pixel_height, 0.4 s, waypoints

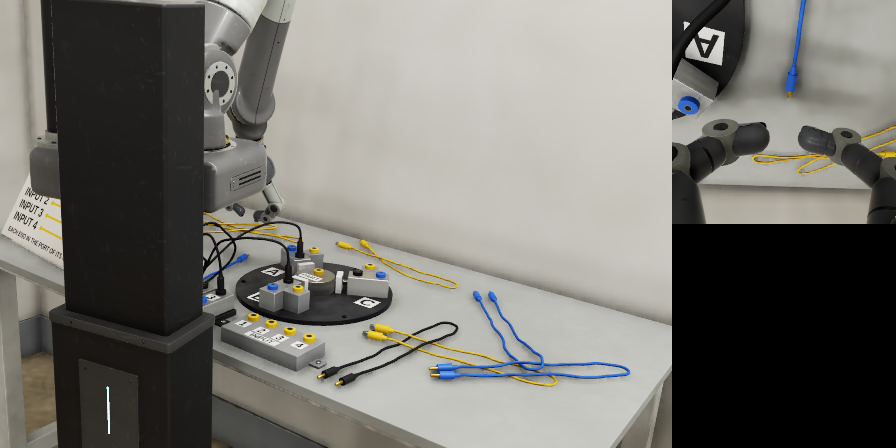R -165 519 1700, -1 95 30, -93 -13 36, 22, tips 0 -24 158, 30 124 157, 0 22 160, -30 125 157. Base. Camera 636, 2 30 96, 100 -6 0

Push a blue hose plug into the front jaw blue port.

R238237059500510488499t500500500i500500500m500500500r500500500 B500500500
